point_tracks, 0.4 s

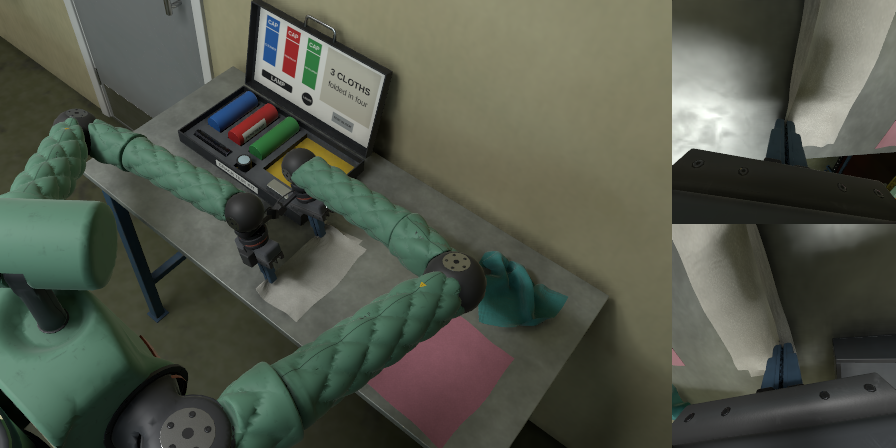R -42 19 1617, 20 74 64, -74 -31 59, 2. L -160 127 1528, 21 74 64, 74 31 -60, 2. Base. Camera 1317, 3 -61 -79
0: (307.9, 194.4, 1.540)
1: (321.8, 231.6, 1.610)
2: (315.6, 228.9, 1.623)
10: (254.9, 239.9, 1.451)
11: (272.3, 277.2, 1.522)
12: (266.1, 273.9, 1.535)
base: (0.000, 0.000, 0.000)

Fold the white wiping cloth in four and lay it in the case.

0: (308.0, 194.5, 1.540)
1: (325.9, 233.5, 1.602)
2: (311.7, 227.3, 1.632)
10: (255.3, 240.2, 1.451)
11: (273.0, 277.7, 1.520)
12: (266.0, 274.0, 1.535)
